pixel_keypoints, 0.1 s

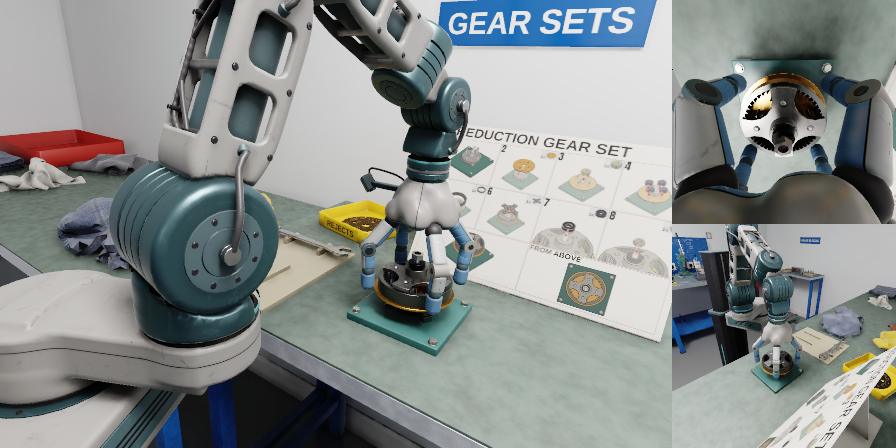R 123 83 647, -3 93 36, 99 -3 16, 128, tips 0 -74 157, 74 0 158, 0 74 158, -74 0 158. Base. Camera 371, 4 -93 -36

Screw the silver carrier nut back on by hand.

R587460495534573496621567495t500500500i500500500m500500500r500500500 B500500500
